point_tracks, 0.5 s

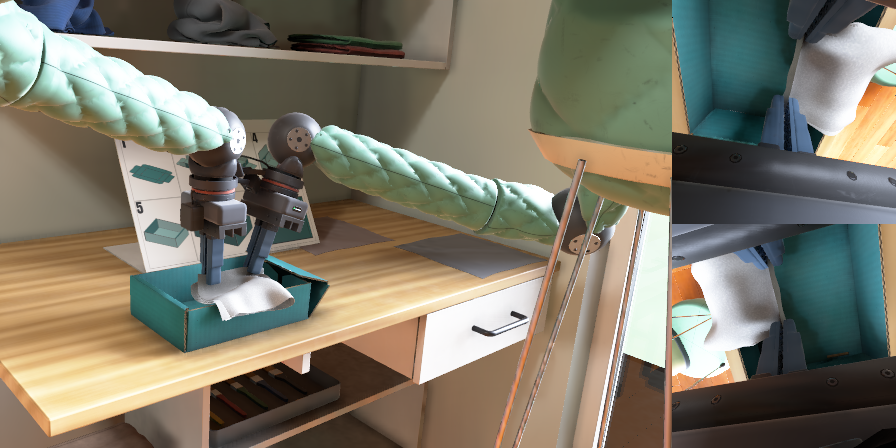R -131 65 1042, -32 95 1, -67 -24 70, 2. L -188 77 993, -7 96 26, 67 24 -71, 4. Base. Camera 1221, 7 -97 -25
0: (276.6, 192.5, 1.041)
1: (256.2, 266.1, 1.035)
2: (248.2, 262.3, 1.050)
10: (212.1, 196.5, 0.962)
11: (214.3, 276.3, 0.984)
12: (206.0, 271.7, 1.001)
base: (0.000, 0.000, 0.000)

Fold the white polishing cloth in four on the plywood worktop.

0: (281.5, 168.1, 1.024)
1: (260.7, 242.7, 1.018)
2: (252.6, 239.2, 1.033)
10: (216.0, 170.7, 0.945)
11: (217.7, 252.4, 0.967)
12: (209.6, 248.4, 0.983)
